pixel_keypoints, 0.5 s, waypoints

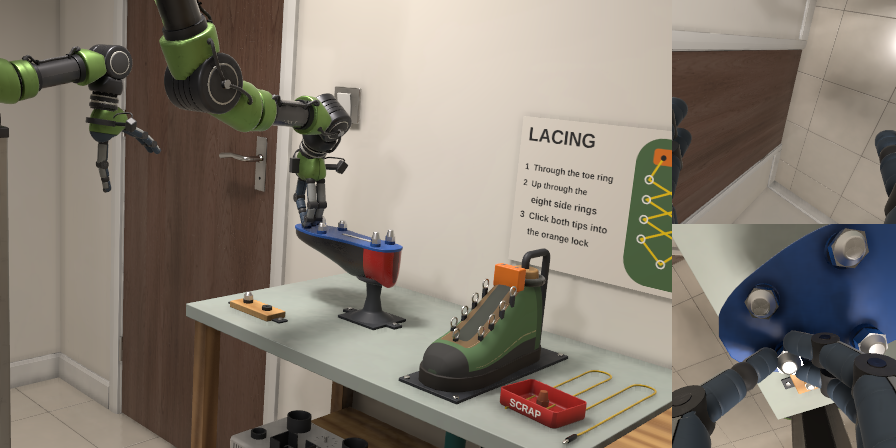R -62 -11 1756, -6 98 19, 47 20 -86, 7, tips 0 -12 144, 12 8 145, -12 14 146. L -462 -130 1829, 28 77 57, -56 61 -56, 126, tips 0 75 145, 12 -74 147, -12 -74 147. Base. Camera 1287, 6 -98 -19

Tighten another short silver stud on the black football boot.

R473406498466486500474491497t500495501i500505500m500505500 L271345499271441500317385500 B500500500
